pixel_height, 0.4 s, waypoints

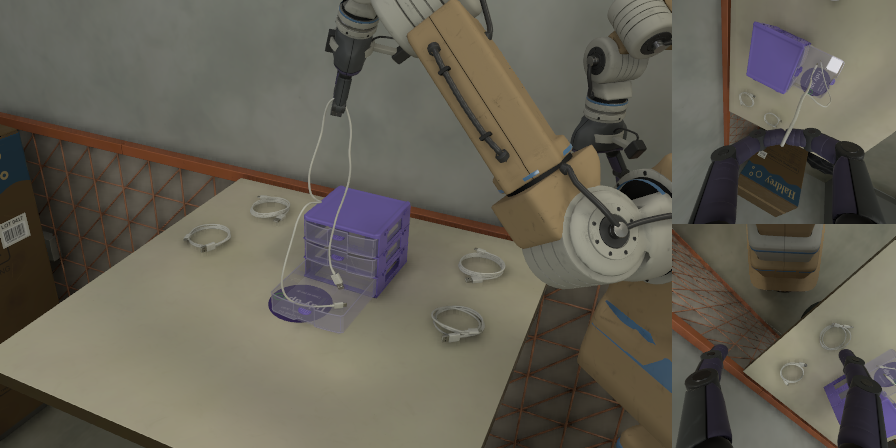R 407 502 972, 0 100 0, -95 0 -32, 126, tips 0 -74 146, 0 74 147. L 4 365 1034, -18 92 34, -8 33 -94, 0, tips 0 7 131, 0 -5 132. Camera 750, 0 49 87, 100 -1 0

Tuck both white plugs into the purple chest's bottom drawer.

R584203248 L336133340484548512501t500496497i500508495
